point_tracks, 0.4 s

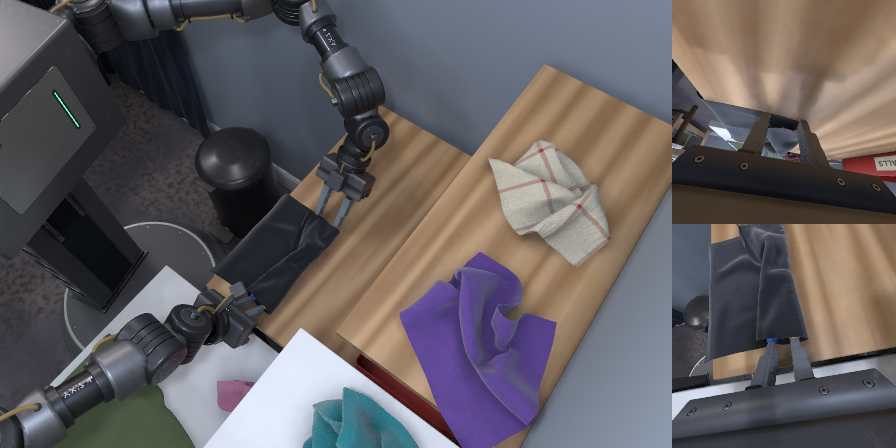R -164 162 1077, 40 -7 92, 80 52 -30, 20. L -14 -20 1169, -35 80 48, 79 53 -30, 38. Base. Camera 1842, -3 -47 -88
0: (214.6, 320.4, 0.968)
1: (243.5, 300.2, 1.083)
2: (258.8, 311.9, 1.071)
10: (349.0, 165.5, 1.111)
11: (339.6, 221.0, 1.160)
12: (317.8, 206.7, 1.178)
base: (0.000, 0.000, 0.000)

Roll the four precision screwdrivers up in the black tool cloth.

0: (216.9, 317.8, 0.970)
1: (245.5, 298.0, 1.086)
2: (260.8, 309.6, 1.073)
10: (347.4, 167.3, 1.109)
11: (338.1, 222.9, 1.158)
12: (316.3, 208.5, 1.176)
